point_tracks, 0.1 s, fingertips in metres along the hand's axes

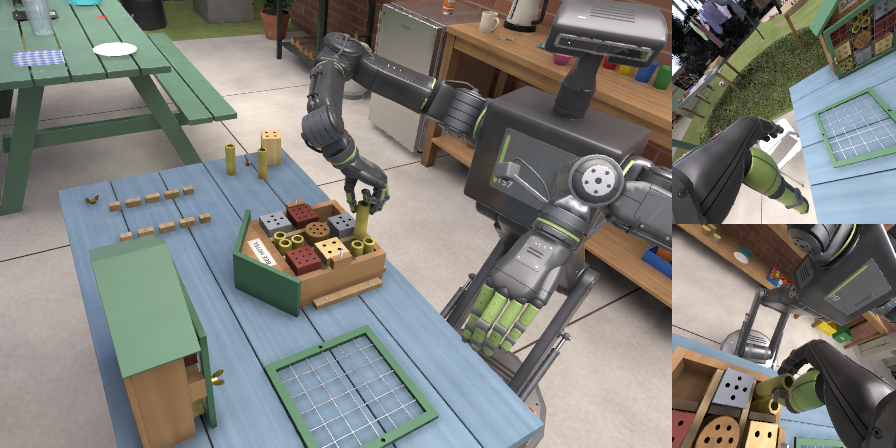R 56 -38 1060, -8 82 56, 96 -9 27, 20, tips 16 32 125, 20 66 125, 4 67 126, -10 40 66, -22 39 60. L 226 132 697, -8 80 60, 72 -37 59, 96, tips 15 12 123, 21 -106 124, 4 -106 125, -13 -107 122, -28 -104 102. Base. Camera 771, 8 -80 -60
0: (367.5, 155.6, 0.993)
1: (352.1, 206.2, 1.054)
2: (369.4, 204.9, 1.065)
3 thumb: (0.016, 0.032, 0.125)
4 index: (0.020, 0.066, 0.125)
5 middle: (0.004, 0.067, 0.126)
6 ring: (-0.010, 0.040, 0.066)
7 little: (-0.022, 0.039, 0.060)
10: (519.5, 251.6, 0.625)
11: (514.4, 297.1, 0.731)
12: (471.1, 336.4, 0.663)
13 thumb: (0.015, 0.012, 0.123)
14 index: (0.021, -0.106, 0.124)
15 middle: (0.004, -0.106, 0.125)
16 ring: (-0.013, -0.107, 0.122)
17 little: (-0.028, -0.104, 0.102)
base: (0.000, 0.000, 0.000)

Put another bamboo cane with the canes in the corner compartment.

0: (367.3, 162.9, 1.000)
1: (355.1, 212.5, 1.064)
2: (365.9, 211.7, 1.070)
3 thumb: (0.016, 0.042, 0.123)
4 index: (0.020, 0.062, 0.124)
5 middle: (0.004, 0.061, 0.124)
6 ring: (-0.010, 0.041, 0.066)
7 little: (-0.021, 0.039, 0.060)
10: (519.6, 251.8, 0.625)
11: (514.6, 297.2, 0.731)
12: (471.3, 336.6, 0.663)
